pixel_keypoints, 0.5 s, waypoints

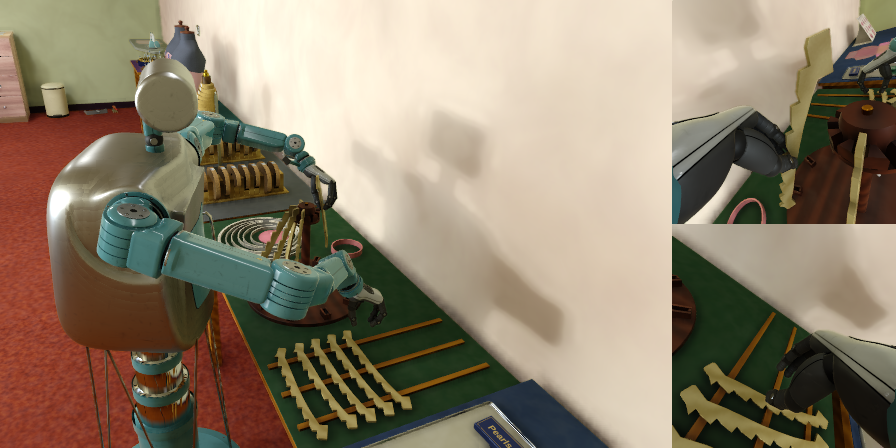R 72 256 1351, -12 85 51, 95 -5 31, 32, tips 15 23 125, 21 70 125, 4 70 125. L -43 -59 1668, -2 100 6, -98 -3 19, 3, tips 15 -38 125, 21 -56 125, 4 -56 125. Base. Camera 950, 4 -90 -44

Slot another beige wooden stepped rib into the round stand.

R523613540511671530530662534t500500500i500500500m500500500 L480433523476487523479487525t500496499i500502499m500502500 B500500500
